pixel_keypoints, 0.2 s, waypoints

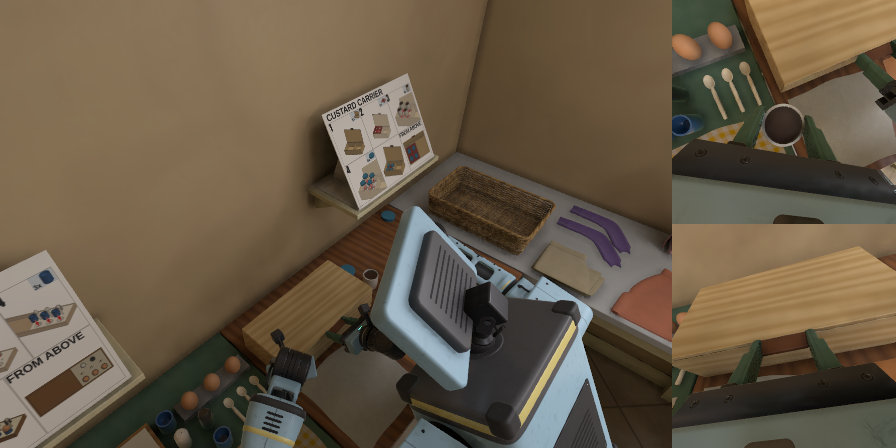R 5 308 1257, -66 -2 75, 66 -49 57, 60. L -114 386 1075, -10 42 90, 97 -15 18, 52. Base. Camera 1141, 0 -76 -65

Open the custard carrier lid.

R529663498493662500508640496 L455717500468720499443728500 B500500500
